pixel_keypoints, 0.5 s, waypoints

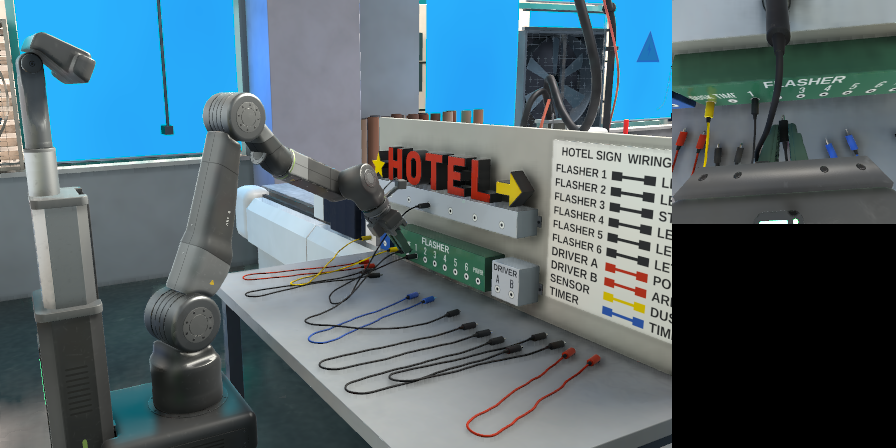R 175 60 1657, 53 73 43, 46 18 -87, 12. Base. Camera 1383, -2 -98 -21

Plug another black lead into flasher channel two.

R549499516570548512573550518 B500500500
